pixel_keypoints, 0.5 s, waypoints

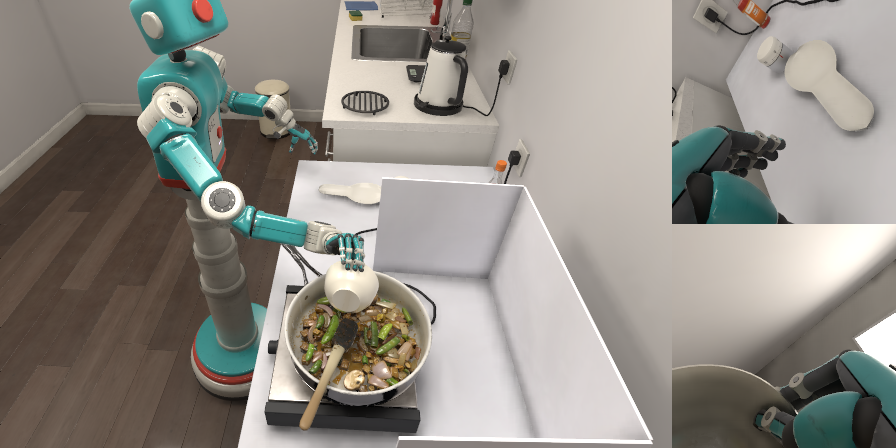R 38 76 700, 16 69 -70, 50 -67 -55, 0, tips 11 26 82, 14 33 83, 3 31 81, -8 26 79, -17 30 72. L -107 -233 1312, -1 75 67, -100 -4 3, 63, tips 10 8 81, 14 -69 82, 3 -70 83, -8 -70 80, -19 -69 68. Camera 813, 1 -75 -66

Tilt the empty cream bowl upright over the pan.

R507491500t504536471i496473480m501486489r501498499l500500500 L464339500453390500479391500
